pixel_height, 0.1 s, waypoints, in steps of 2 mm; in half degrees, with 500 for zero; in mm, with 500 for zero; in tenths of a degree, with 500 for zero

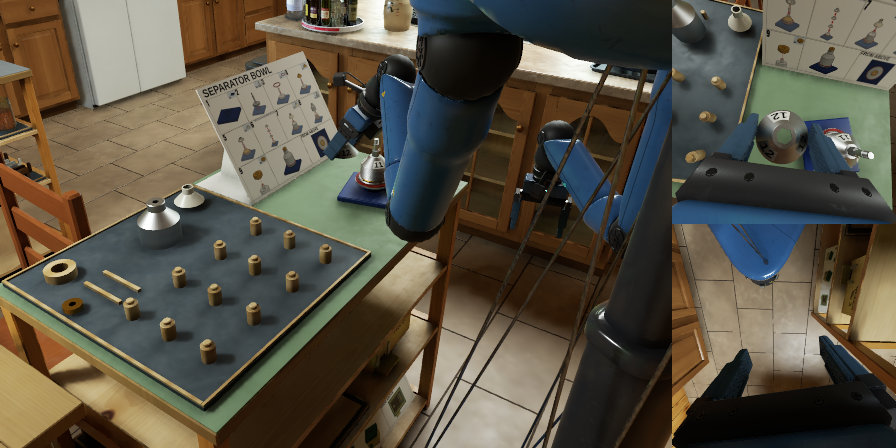R 486 700 1135, 0 100 -2, -93 1 37, 94. L 20 519 1169, -47 83 29, 54 1 84, 69. Base. Camera 1579, 1 53 85, 100 -2 0

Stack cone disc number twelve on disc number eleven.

R535226439500499500500 L354138529500501500491 B500501500
